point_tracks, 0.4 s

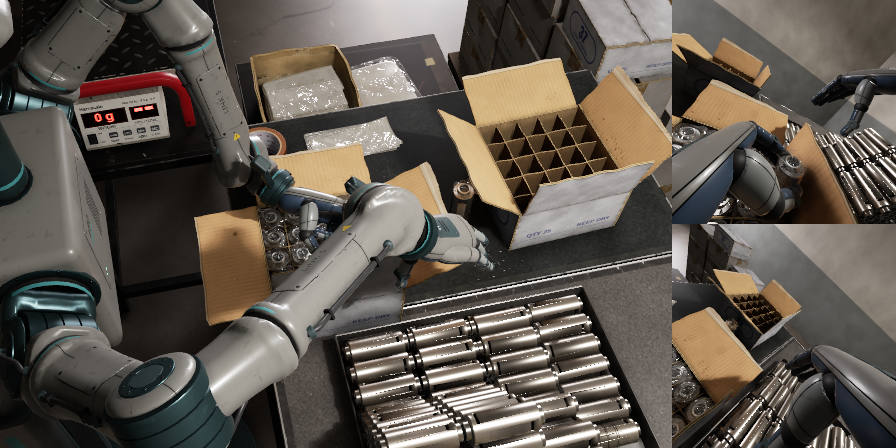R 143 57 1073, 0 58 81, 90 -36 26, 93, tips 15 -10 122, 21 103 119, 4 105 123, -13 105 119, -28 101 98. L 8 51 1171, 29 92 -25, -93 22 -29, 32, tips 17 -24 122, 23 -72 123, 6 -71 123, -8 -29 64, -17 -31 56. Camera 1147, 0 -58 -81
0: (446.9, 212.9, 0.975)
1: (401.6, 279.0, 1.058)
2: (471.3, 248.7, 1.087)
3: (0.015, -0.010, 0.122)
4: (0.021, 0.103, 0.119)
5: (0.004, 0.105, 0.123)
6: (-0.013, 0.105, 0.119)
7: (-0.028, 0.101, 0.098)
10: (317.6, 185.0, 1.201)
11: (323.9, 260.6, 1.163)
12: (355.7, 252.8, 1.179)
13: (0.017, -0.024, 0.122)
14: (0.023, -0.072, 0.123)
15: (0.006, -0.071, 0.123)
16: (-0.008, -0.029, 0.064)
17: (-0.017, -0.031, 0.056)

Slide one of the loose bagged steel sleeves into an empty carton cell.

0: (446.8, 212.8, 0.975)
1: (401.5, 278.9, 1.058)
2: (471.3, 248.7, 1.087)
10: (313.3, 190.5, 1.184)
11: (325.9, 267.6, 1.163)
12: (349.0, 260.5, 1.171)
13: (0.014, -0.037, 0.119)
14: (0.023, -0.066, 0.122)
15: (0.006, -0.064, 0.121)
16: (-0.008, -0.029, 0.063)
17: (-0.017, -0.031, 0.057)
